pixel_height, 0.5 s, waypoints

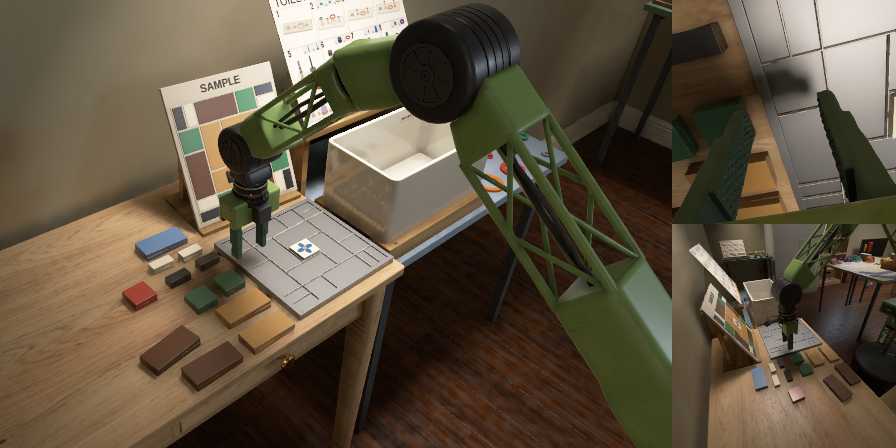R -92 841 985, 0 100 -1, 70 1 71, 50. Base. Camera 890, 6 61 79, 100 -10 0

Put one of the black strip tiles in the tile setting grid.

R186263042500499500500 B500500500
